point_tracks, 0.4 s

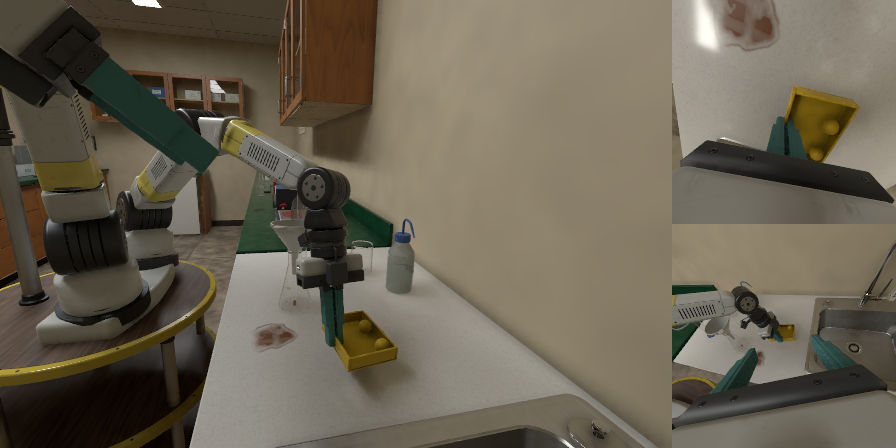R -149 -72 308, 60 54 59, 58 21 -78, 92. L -3 200 543, 7 100 0, 93 -6 36, 3. Camera 385, 3 -97 -24
0: (48.7, 44.2, 0.237)
1: (176.2, 149.4, 0.351)
2: (199.5, 152.6, 0.264)
10: (328.8, 268.3, 0.543)
11: (339.3, 334.8, 0.547)
12: (327.1, 337.4, 0.539)

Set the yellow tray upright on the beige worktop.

0: (49.7, 44.7, 0.237)
1: (176.8, 149.7, 0.351)
2: (200.3, 153.1, 0.264)
10: (327.0, 268.3, 0.544)
11: (336.7, 334.8, 0.548)
12: (326.0, 337.0, 0.541)
